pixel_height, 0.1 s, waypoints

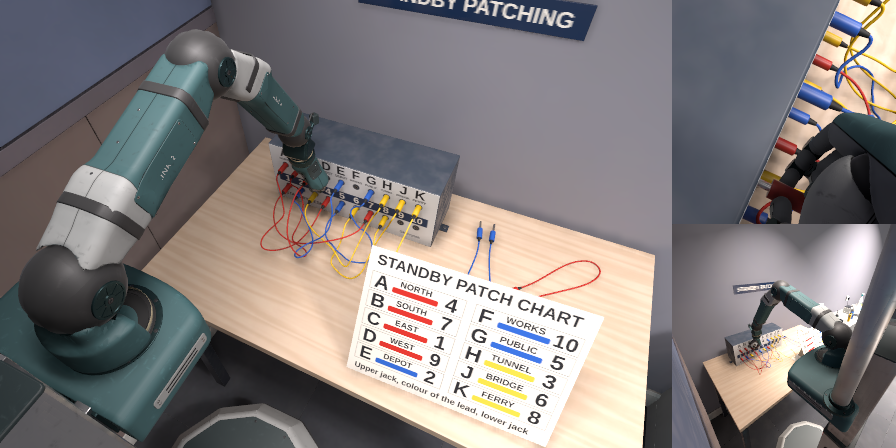R -117 832 872, -38 75 54, 63 64 -44, 1, tips 17 35 105, 18 57 108, 7 45 63. Base. Camera 963, -3 76 65, 100 5 0

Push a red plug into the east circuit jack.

R306177133504502499499t505519489i505479485m500501500 B500500500
